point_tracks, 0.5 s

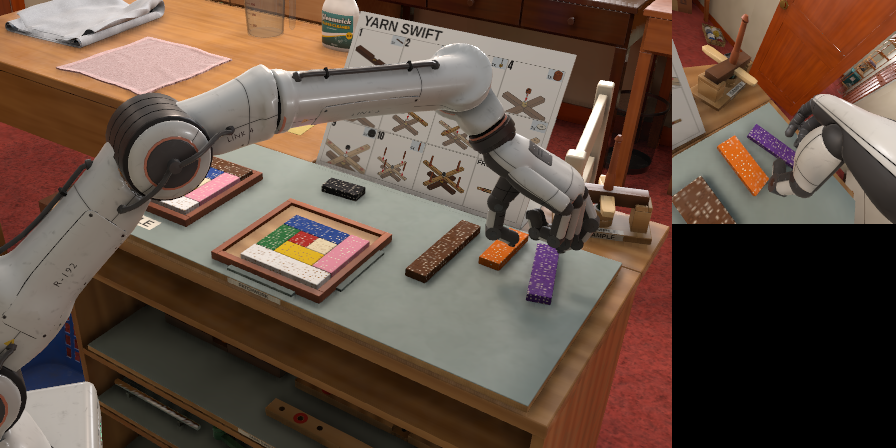R 298 36 1184, 0 86 52, 97 13 -22, 31, tips 23 30 157, 23 103 159, 9 62 105, -14 57 94, -31 55 84. Base. Camera 1563, 1 -85 -52
0: (545.9, 176.1, 1.122)
1: (517.7, 245.1, 1.190)
2: (552.3, 249.7, 1.179)
3: (0.023, 0.030, 0.157)
4: (0.023, 0.103, 0.159)
5: (0.009, 0.062, 0.105)
6: (-0.014, 0.057, 0.094)
7: (-0.031, 0.055, 0.084)
base: (0.000, 0.000, 0.000)

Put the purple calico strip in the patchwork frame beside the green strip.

0: (554.9, 190.7, 1.131)
1: (527.6, 258.6, 1.199)
2: (562.4, 263.8, 1.186)
4: (0.023, 0.104, 0.159)
7: (-0.030, 0.055, 0.084)
